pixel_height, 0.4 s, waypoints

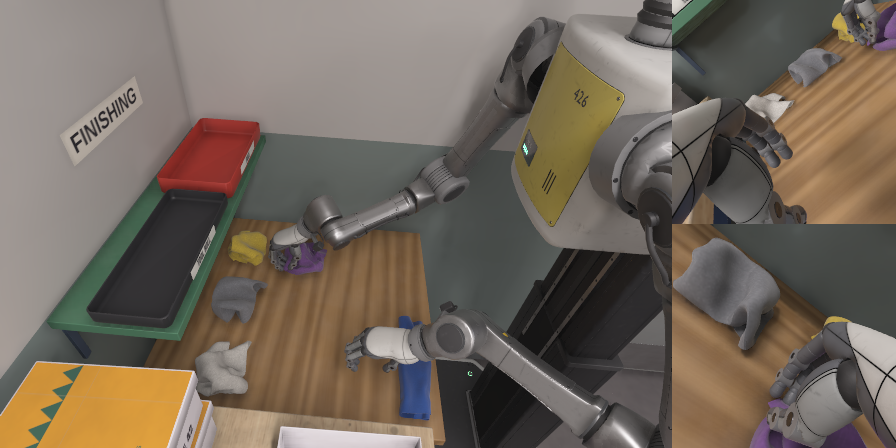R -113 853 768, 0 100 0, -100 0 8, 9, tips 17 38 133, 25 64 135, 6 63 135, -11 59 132. L 110 765 421, -13 99 4, 96 14 -24, 50, tips 13 -18 134, 25 -84 135, 6 -84 135, -11 -84 131. Base. Camera 885, 3 66 75, 100 -4 0

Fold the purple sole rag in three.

R285266027500500500501t500499501i500500500m500501500r500500500 L371360121500500500499t499500500i500501500m500500500r500500500 B500500500
